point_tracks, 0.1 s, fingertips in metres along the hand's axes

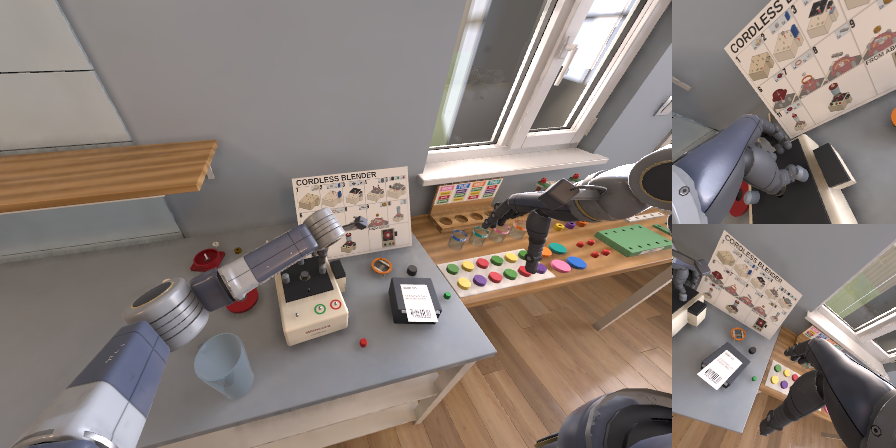R 327 36 454, 0 77 63, -13 -63 77, 96, tips 15 -12 123, 21 106 124, 4 106 125, -13 107 122, -28 104 102. L -50 98 705, 1 77 64, 37 59 -72, 24, tips 15 -28 123, 23 -67 126, 7 -68 126, -10 -40 66, -22 -39 59. Base. Head -7 39. Camera 658, 0 -77 -63
0: (542.2, 186.9, 0.378)
1: (530.4, 265.3, 0.410)
2: (488.5, 222.6, 0.499)
3 thumb: (0.015, -0.012, 0.123)
4 index: (0.021, 0.106, 0.124)
5 middle: (0.004, 0.106, 0.125)
6 ring: (-0.013, 0.107, 0.122)
7 little: (-0.028, 0.104, 0.102)
10: (315.2, 225.1, 0.628)
11: (320.4, 261.5, 0.689)
12: (315.5, 251.2, 0.720)
13 thumb: (0.015, -0.028, 0.123)
14 index: (0.023, -0.067, 0.126)
15 middle: (0.007, -0.068, 0.126)
16 ring: (-0.010, -0.040, 0.066)
17 little: (-0.022, -0.039, 0.059)
base: (0.000, 0.000, 0.000)
head: (-0.126, 0.689)

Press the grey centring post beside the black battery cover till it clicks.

0: (541.4, 186.5, 0.379)
1: (529.9, 264.7, 0.411)
2: (488.1, 222.4, 0.500)
10: (315.1, 231.4, 0.641)
11: (319.8, 267.2, 0.701)
12: (314.6, 256.1, 0.735)
13 thumb: (0.015, -0.024, 0.125)
17 little: (-0.021, -0.039, 0.059)
head: (-0.124, 0.689)
